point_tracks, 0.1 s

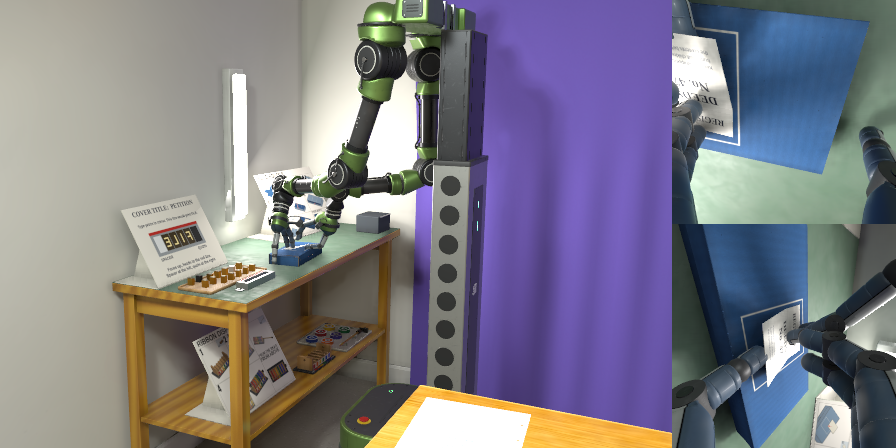R -117 63 2603, -74 58 35, -60 -80 5, 27, tips 0 -23 144, 12 21 147, -12 22 147. L -193 101 2560, 5 94 34, -31 34 -89, 126, tips 0 75 146, 12 -75 146, -12 -75 146. Base. Camera 618, 1 -98 -19
0: (327.0, 221.2, 2.561)
1: (306.8, 245.3, 2.602)
2: (299.1, 235.1, 2.604)
3: (0.000, -0.023, 0.144)
4: (0.012, 0.021, 0.147)
5: (-0.012, 0.022, 0.147)
10: (278.8, 219.7, 2.520)
11: (273.3, 258.8, 2.496)
12: (288.8, 243.7, 2.625)
13: (0.000, 0.075, 0.146)
14: (0.012, -0.075, 0.146)
15: (-0.012, -0.075, 0.146)
base: (0.000, 0.000, 0.000)

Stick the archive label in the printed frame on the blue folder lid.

0: (327.6, 221.7, 2.561)
1: (308.6, 247.4, 2.602)
2: (298.7, 234.3, 2.605)
3: (0.000, -0.034, 0.145)
4: (0.012, 0.022, 0.147)
5: (-0.012, 0.023, 0.147)
10: (279.4, 220.5, 2.523)
11: (274.1, 259.1, 2.499)
12: (288.6, 245.6, 2.623)
13: (0.000, 0.074, 0.146)
14: (0.012, -0.071, 0.148)
15: (-0.012, -0.071, 0.147)
